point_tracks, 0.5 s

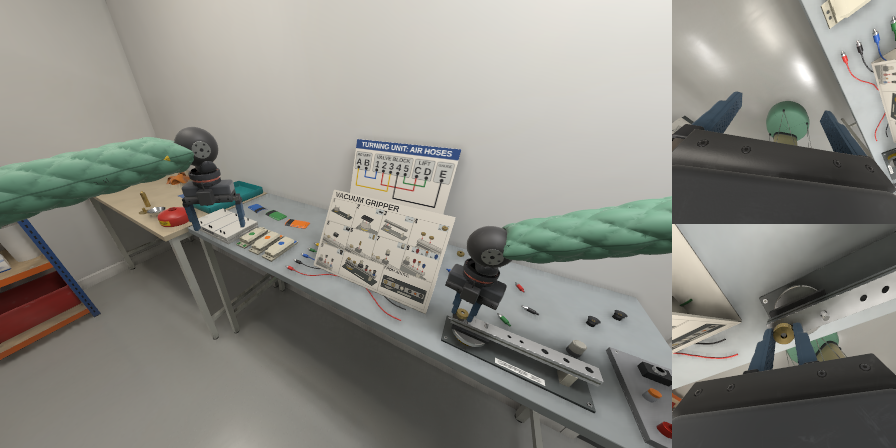R 329 229 580, 0 87 50, 73 34 -59, 26. L -327 0 630, 0 87 50, 99 -8 14, 110. Base. Camera 573, 0 -87 -50
0: (476.6, 276.7, 0.520)
1: (452.7, 306.4, 0.594)
2: (471.9, 316.6, 0.566)
10: (206.8, 182.1, 0.571)
11: (243.0, 221.2, 0.639)
12: (193.9, 224.9, 0.621)
base: (0.000, 0.000, 0.000)

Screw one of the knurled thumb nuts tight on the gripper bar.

0: (476.7, 276.4, 0.521)
1: (460.5, 308.0, 0.589)
2: (463.7, 314.4, 0.572)
10: (206.7, 182.1, 0.571)
11: (243.0, 221.2, 0.639)
12: (194.0, 224.9, 0.621)
